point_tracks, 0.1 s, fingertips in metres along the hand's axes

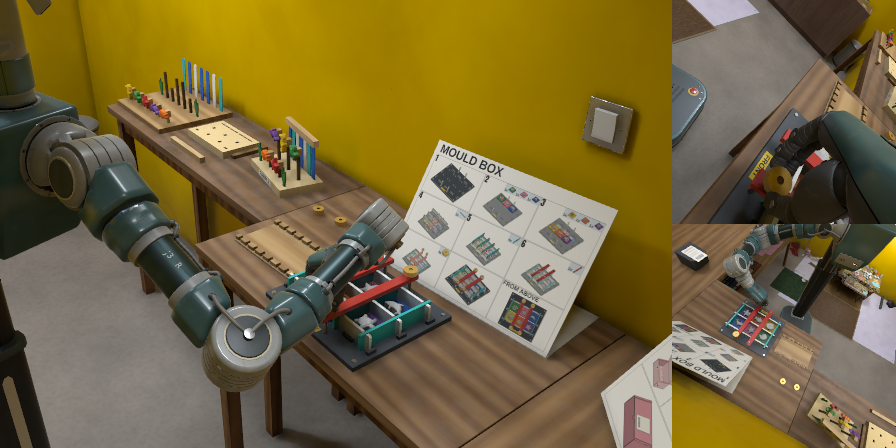R -19 143 1243, -2 87 49, -74 -35 58, 21, tips 15 27 124, 24 63 126, 6 64 126, -10 42 56, -22 42 51. Base. Camera 833, 2 -87 -50
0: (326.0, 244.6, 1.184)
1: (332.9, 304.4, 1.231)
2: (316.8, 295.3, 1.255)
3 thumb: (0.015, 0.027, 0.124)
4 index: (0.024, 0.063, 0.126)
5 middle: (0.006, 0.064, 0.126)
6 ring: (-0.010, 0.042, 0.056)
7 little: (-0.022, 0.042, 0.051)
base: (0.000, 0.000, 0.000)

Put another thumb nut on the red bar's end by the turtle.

0: (325.9, 246.2, 1.186)
1: (329.9, 304.2, 1.238)
2: (319.6, 298.3, 1.253)
3 thumb: (0.018, 0.049, 0.118)
4 index: (0.022, 0.051, 0.122)
5 middle: (0.005, 0.054, 0.122)
6 ring: (-0.011, 0.043, 0.056)
7 little: (-0.022, 0.041, 0.052)
